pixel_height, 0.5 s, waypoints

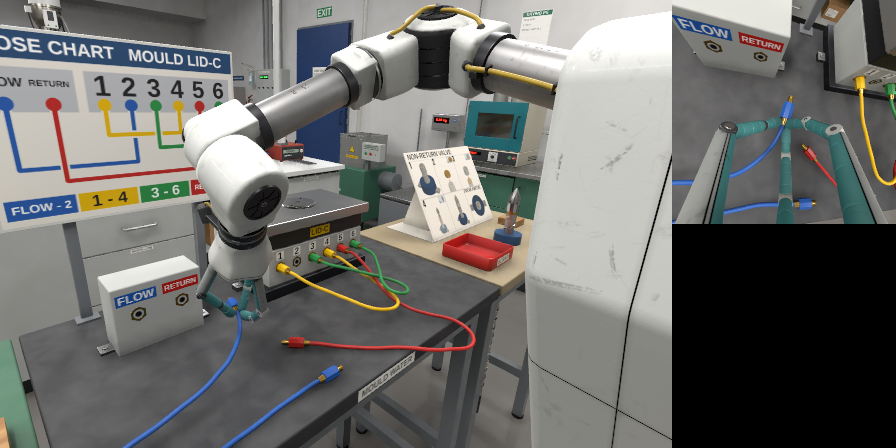R -150 343 557, -18 86 48, 94 0 35, 6, tips 0 -10 201, 6 6 201, -6 7 200. Base. Camera 429, 1 32 95, 100 -4 0

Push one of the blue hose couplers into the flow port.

R165329078498476499497t500517494i497484497m500496499 B500500500
